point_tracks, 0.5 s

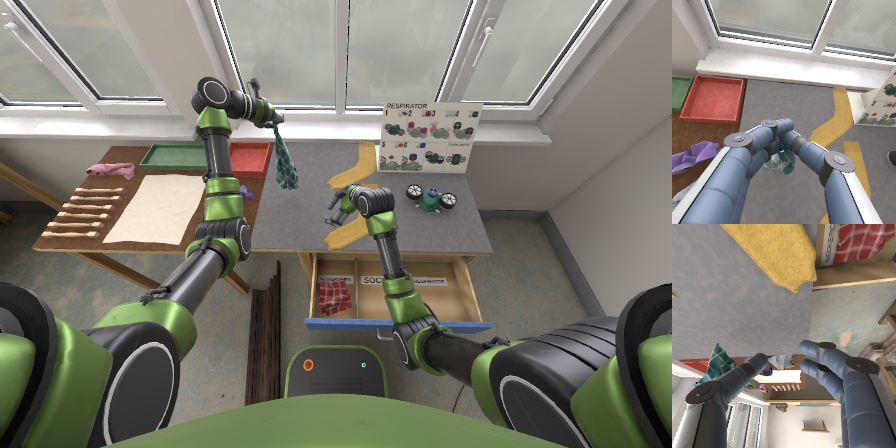R -18 -37 817, -56 35 75, -8 88 -48, 34, tips 0 -26 145, 12 25 147, -12 25 147. L -204 -334 785, 12 -16 98, 99 2 -12, 0, tips 0 3 144, 12 2 146, -12 -3 147. Base. Head 0 57. Camera 1601, 0 -54 -84
0: (351.3, 196.8, 0.728)
1: (330.4, 205.5, 0.830)
2: (329.0, 219.0, 0.804)
3: (0.000, -0.026, 0.145)
4: (0.012, 0.025, 0.147)
5: (-0.012, 0.025, 0.147)
10: (256.8, 110.1, 0.667)
11: (275.7, 121.1, 0.783)
12: (269.9, 121.2, 0.786)
13: (0.000, 0.003, 0.144)
14: (0.012, 0.002, 0.146)
15: (-0.012, -0.003, 0.147)
base: (0.000, 0.000, 0.000)
head: (0.002, 0.999)

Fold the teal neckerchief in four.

3: (0.000, -0.027, 0.145)
5: (-0.012, 0.026, 0.147)
10: (256.8, 110.1, 0.667)
11: (275.8, 121.0, 0.783)
12: (269.8, 121.2, 0.786)
13: (0.000, -0.020, 0.130)
14: (0.012, 0.020, 0.135)
15: (-0.012, 0.020, 0.134)
